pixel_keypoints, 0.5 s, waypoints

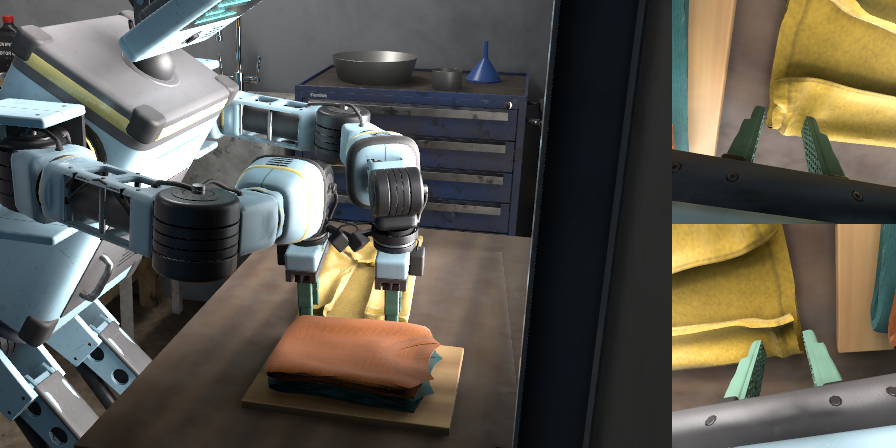R -43 129 1309, 1 89 45, -17 44 -88, 40. L 89 139 1289, 1 89 45, 16 -45 88, 40. Base. Camera 575, 1 -95 -32

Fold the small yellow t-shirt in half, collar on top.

R470525494477607497470638498 L554534495554616498551649499
